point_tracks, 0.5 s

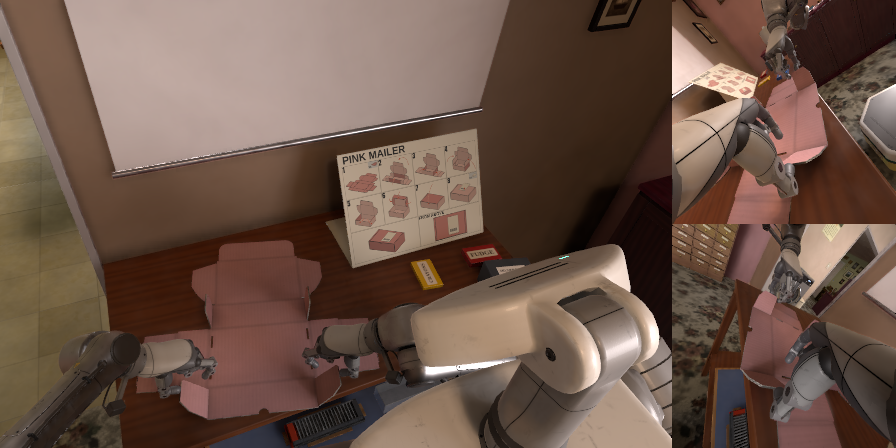R -16 306 1037, -22 69 69, -95 -31 1, 27, tips 15 21 122, 17 81 123, 6 47 80, -10 44 71. L -289 321 996, 9 67 74, -87 42 -27, 27, tips 15 -21 122, 17 -80 124, 6 -47 80, -11 -43 71. Base. Camera 1745, 6 -73 -68
0: (340.5, 338.8, 0.954)
1: (338.1, 372.7, 1.036)
2: (316.8, 365.8, 1.037)
3: (0.015, 0.021, 0.122)
4: (0.017, 0.081, 0.123)
5: (0.006, 0.047, 0.080)
6: (-0.010, 0.044, 0.071)
10: (171.4, 354.9, 0.907)
11: (180.0, 388.9, 0.989)
12: (202.2, 377.1, 1.002)
13: (0.015, -0.021, 0.122)
14: (0.017, -0.080, 0.124)
15: (0.006, -0.047, 0.080)
16: (-0.011, -0.043, 0.071)
base: (0.000, 0.000, 0.000)

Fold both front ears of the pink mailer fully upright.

0: (333.4, 336.6, 0.943)
1: (329.6, 370.4, 1.026)
2: (309.2, 362.9, 1.027)
3: (0.015, 0.023, 0.122)
4: (0.016, 0.081, 0.123)
10: (178.3, 351.0, 0.901)
11: (188.9, 384.3, 0.985)
12: (209.4, 372.4, 0.997)
13: (0.015, -0.024, 0.122)
14: (0.016, -0.080, 0.124)
